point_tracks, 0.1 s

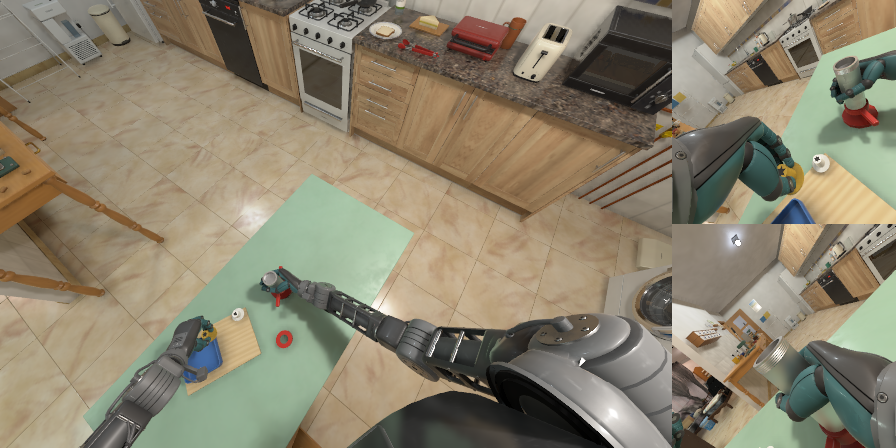R -258 225 805, -92 38 3, -33 -84 42, 0, tips 16 41 121, 22 59 122, 4 49 122, -13 57 119. L -396 337 688, -2 44 90, 24 87 -43, 14, tips 15 -31 124, 24 -56 125, 6 -63 125, -10 -42 56. Base. Camera 1741, 0 -44 -90
0: (293.8, 273.1, 0.801)
1: (263.7, 288.3, 0.801)
2: (262.6, 283.0, 0.809)
3: (0.016, 0.041, 0.121)
4: (0.022, 0.059, 0.122)
5: (0.004, 0.049, 0.122)
6: (-0.013, 0.057, 0.119)
10: (183.1, 332.7, 0.580)
11: (206.2, 338.8, 0.681)
12: (206.2, 326.9, 0.695)
13: (0.015, -0.031, 0.124)
14: (0.024, -0.056, 0.125)
15: (0.006, -0.063, 0.125)
16: (-0.010, -0.042, 0.056)
base: (0.000, 0.000, 0.000)

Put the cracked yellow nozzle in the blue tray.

0: (293.7, 273.1, 0.800)
1: (263.6, 288.3, 0.801)
2: (262.5, 283.0, 0.809)
3: (0.018, 0.063, 0.111)
4: (0.021, 0.052, 0.120)
5: (0.005, 0.045, 0.120)
6: (-0.012, 0.055, 0.118)
10: (173.1, 346.5, 0.592)
11: (197.7, 348.1, 0.696)
12: (196.8, 341.3, 0.704)
13: (0.017, -0.039, 0.122)
14: (0.023, -0.051, 0.123)
15: (0.006, -0.060, 0.124)
16: (-0.010, -0.043, 0.056)
